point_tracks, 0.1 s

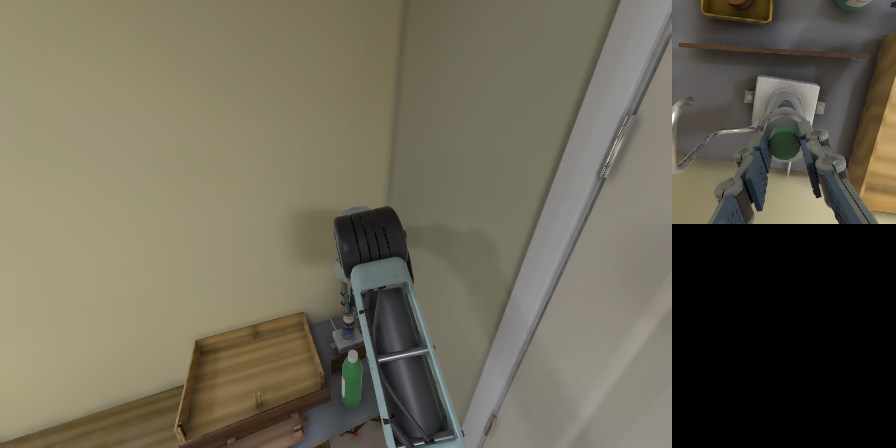R 47 276 781, 0 92 39, -71 28 -65, 28. Base. Camera 741, 0 -92 -38
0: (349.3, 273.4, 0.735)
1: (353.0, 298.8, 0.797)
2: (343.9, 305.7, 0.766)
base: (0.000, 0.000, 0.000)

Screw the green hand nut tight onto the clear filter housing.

0: (349.0, 272.8, 0.735)
1: (355.3, 298.9, 0.794)
2: (341.2, 304.5, 0.768)
